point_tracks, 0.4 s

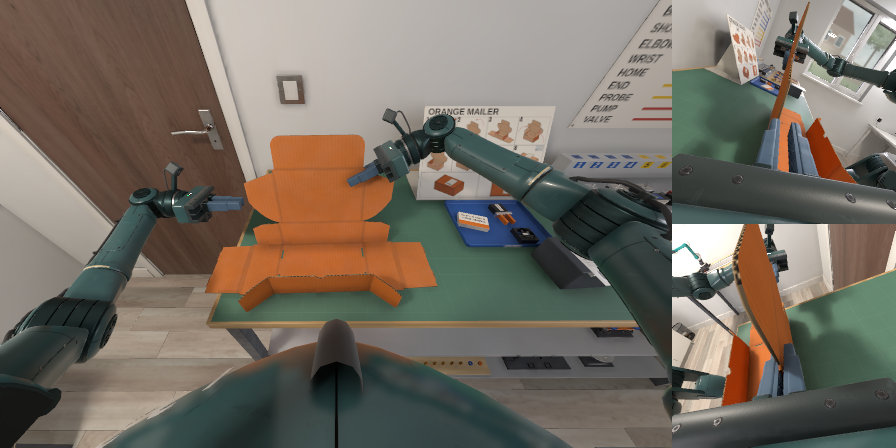R 40 -105 536, -87 42 27, -2 -58 81, 3. L -243 -51 552, 100 -1 4, 4 54 -84, 12. Base. Head 0 45. Camera 1354, 0 -71 -71
0: (399.2, 153.8, 0.503)
1: (352.2, 181.0, 0.526)
2: (351.4, 177.0, 0.545)
10: (186.3, 202.6, 0.547)
11: (234.2, 205.5, 0.539)
12: (238.4, 199.6, 0.565)
base: (0.000, 0.000, 0.000)
head: (0.001, 0.785)

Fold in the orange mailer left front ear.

0: (397.5, 160.1, 0.514)
1: (351.8, 186.8, 0.539)
2: (351.1, 183.3, 0.555)
10: (158.2, 220.8, 0.475)
11: (218.0, 225.3, 0.488)
12: (221.8, 221.7, 0.518)
